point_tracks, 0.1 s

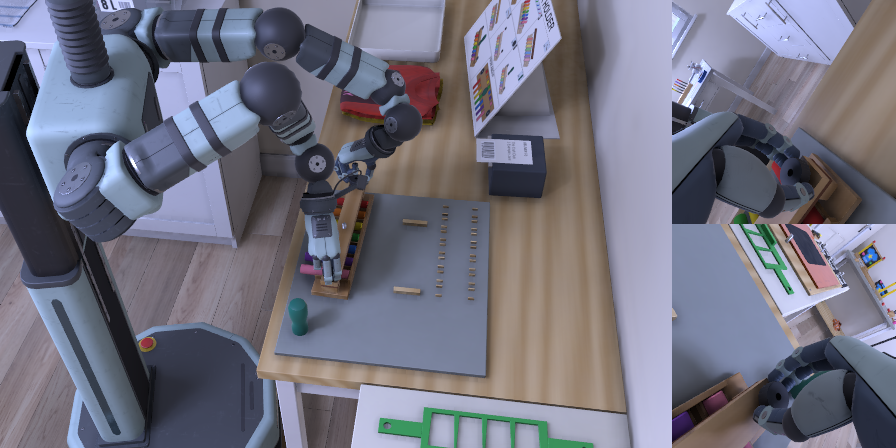R -9 84 1401, 4 70 71, 10 71 -70, 23, tips 13 21 105, 20 55 105, 5 57 105, -8 36 47. L 42 -95 1573, 3 70 71, 94 23 -26, 23, tips 12 -21 105, 20 -56 106, 5 -57 105, -8 -36 47. Base. Camera 1908, -4 -70 -71
0: (327.2, 222.6, 1.316)
1: (329.1, 260.0, 1.416)
2: (331.3, 277.6, 1.386)
3: (0.013, 0.021, 0.105)
4: (0.020, 0.055, 0.105)
5: (0.005, 0.057, 0.105)
6: (-0.008, 0.036, 0.047)
10: (355.1, 130.7, 1.488)
11: (365.6, 179.1, 1.568)
12: (345.6, 174.5, 1.579)
13: (0.012, -0.021, 0.105)
14: (0.020, -0.056, 0.106)
15: (0.005, -0.057, 0.105)
16: (-0.008, -0.036, 0.047)
base: (0.000, 0.000, 0.000)

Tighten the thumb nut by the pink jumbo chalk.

0: (327.0, 222.1, 1.315)
1: (327.5, 259.6, 1.416)
2: (332.5, 277.1, 1.385)
3: (0.013, 0.020, 0.104)
5: (0.005, 0.058, 0.106)
10: (354.4, 130.1, 1.489)
11: (365.8, 177.5, 1.570)
12: (345.0, 174.8, 1.578)
13: (0.011, -0.021, 0.105)
14: (0.020, -0.056, 0.105)
15: (0.005, -0.058, 0.105)
16: (-0.008, -0.035, 0.048)
